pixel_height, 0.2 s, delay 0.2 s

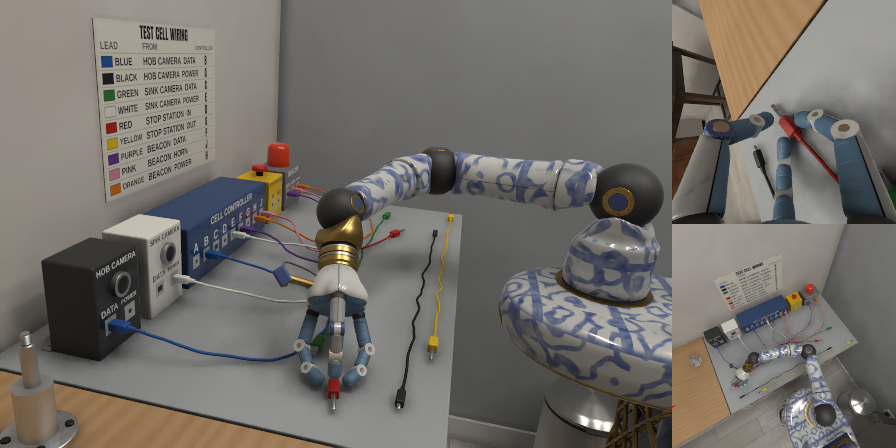R 24 407 602, 0 65 -76, 0 76 65, 29, tips 0 -22 146, 19 11 146, -20 11 146. Base. Camera 433, 2 32 95, 100 -7 0

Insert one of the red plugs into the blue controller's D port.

R332378017500500500497t500501500i500500501m500500501 B500500500
